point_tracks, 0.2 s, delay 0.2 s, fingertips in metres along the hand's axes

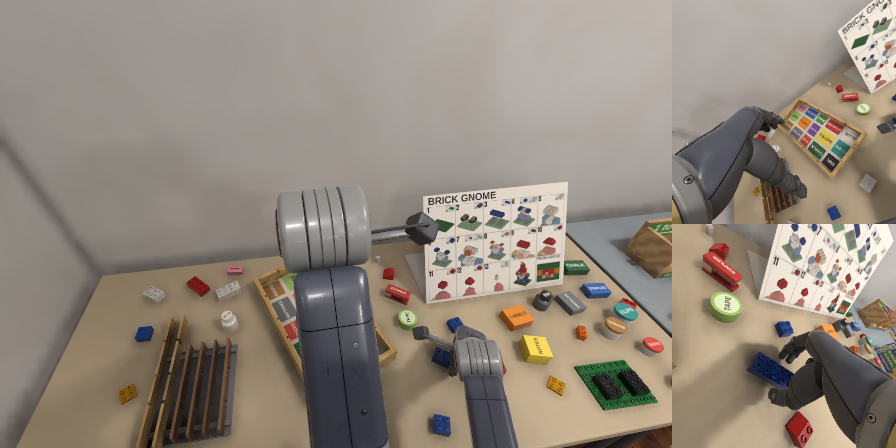R 279 315 759, 0 76 65, 49 -57 66, 49, tips 15 14 125, 23 79 126, 6 79 125, -10 40 66, -21 39 60. L -14 87 483, 0 76 65, 15 64 -75, 96, tips 15 12 123, 21 -106 124, 4 -106 125, -13 -107 122, -28 -104 102. Base. Camera 761, 0 -76 -65
0: (468.5, 330.2, 0.680)
1: (450.9, 371.1, 0.736)
2: (458.3, 345.9, 0.782)
3 thumb: (0.015, 0.014, 0.125)
4 index: (0.023, 0.079, 0.126)
5 middle: (0.006, 0.079, 0.125)
6 ring: (-0.010, 0.040, 0.066)
7 little: (-0.021, 0.039, 0.060)
10: (324.2, 219.2, 0.405)
11: (331.6, 314.7, 0.440)
12: (321.1, 253.6, 0.527)
13 thumb: (0.015, 0.012, 0.123)
14 index: (0.021, -0.106, 0.124)
15 middle: (0.004, -0.106, 0.125)
16 ring: (-0.013, -0.107, 0.122)
17 little: (-0.028, -0.104, 0.102)
base: (0.000, 0.000, 0.000)

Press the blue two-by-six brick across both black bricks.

0: (467.3, 332.3, 0.685)
1: (450.1, 372.2, 0.741)
2: (457.2, 348.0, 0.786)
3 thumb: (0.015, 0.016, 0.124)
4 index: (0.023, 0.077, 0.125)
5 middle: (0.006, 0.078, 0.125)
10: (324.2, 219.2, 0.406)
11: (331.6, 314.6, 0.440)
12: (321.2, 253.6, 0.527)
